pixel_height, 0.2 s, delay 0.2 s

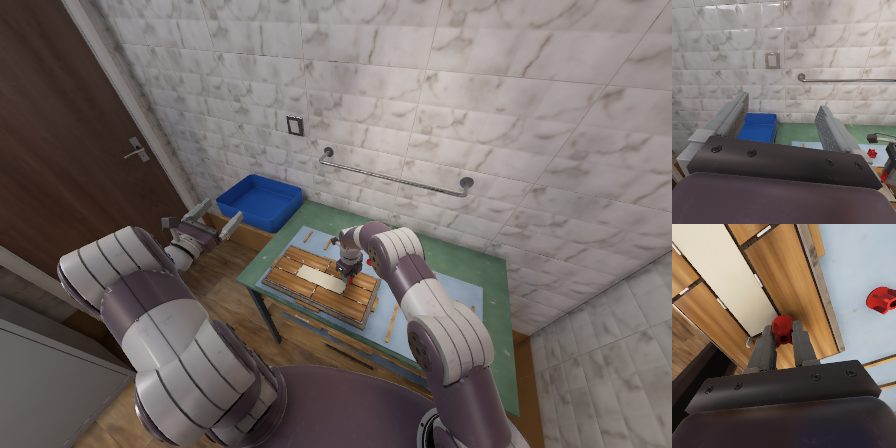R 49 746 471, 0 100 0, 67 0 74, 26. L -327 426 490, 34 -7 94, 92 21 -32, 94. Base. Camera 826, 0 70 71, 100 0 0

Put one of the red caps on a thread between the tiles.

R347276080501532500519 L222210400 B500500500
